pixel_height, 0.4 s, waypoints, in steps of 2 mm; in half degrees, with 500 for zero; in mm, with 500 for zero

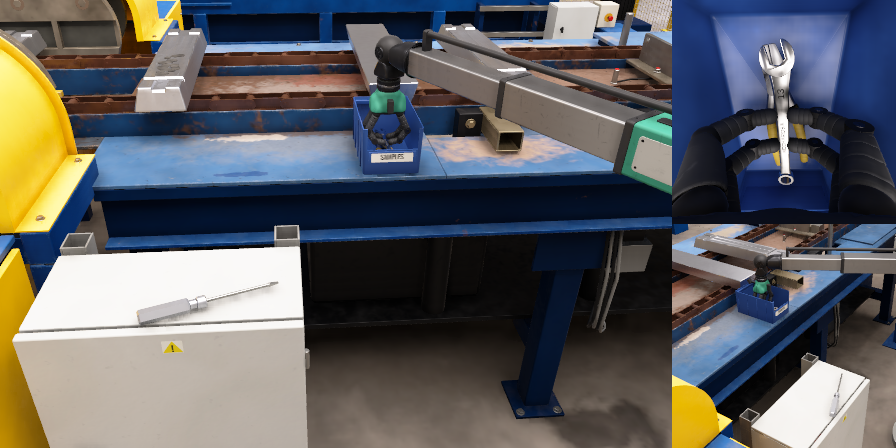R 135 658 1504, 0 100 1, 100 0 9, 8, tips 18 -13 130, 18 11 130, -18 11 130, -18 -12 130. Camera 1644, 0 52 86, 100 0 0

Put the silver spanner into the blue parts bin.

R384147486500500500492t500502498i500497499m500496498r500505498
